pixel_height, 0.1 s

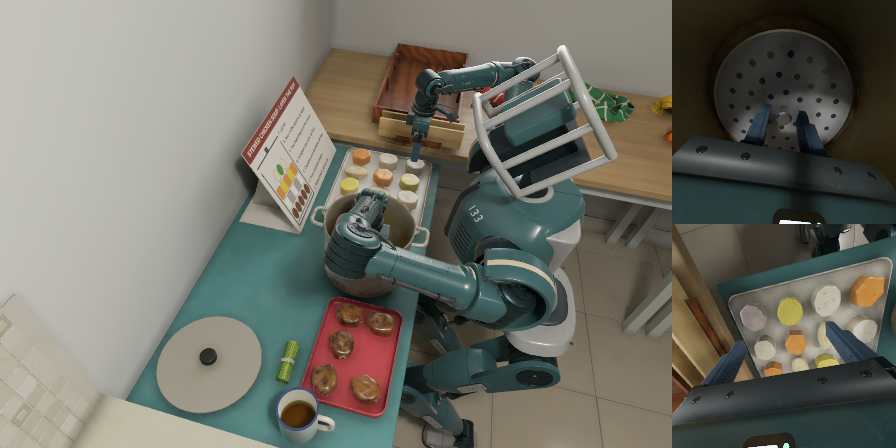R 272 825 1113, 0 100 0, -26 0 -97, 110. L 106 953 774, 0 100 -1, -98 0 18, 36. Base. Camera 985, 2 73 69, 100 -3 0

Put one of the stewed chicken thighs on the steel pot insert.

R416145160 L365247073500500500540 B500500500
